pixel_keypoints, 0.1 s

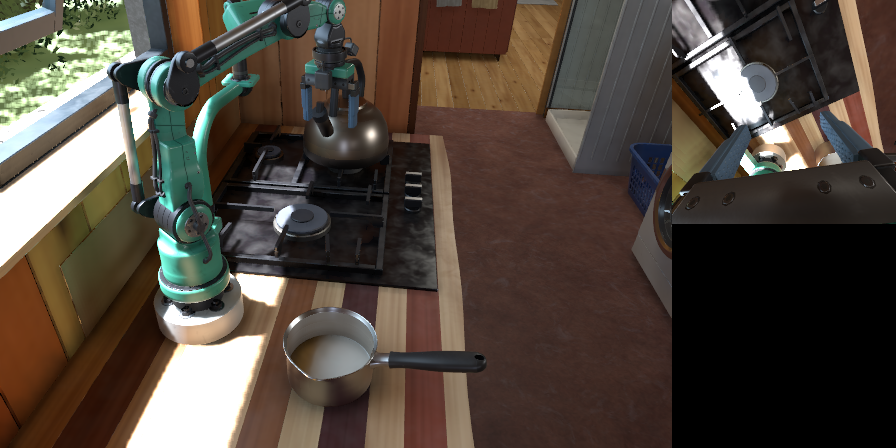R -11 -192 917, 0 83 56, 92 22 -32, 76. Camera 1529, 1 -83 -56

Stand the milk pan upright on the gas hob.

R499252476472349475524362483
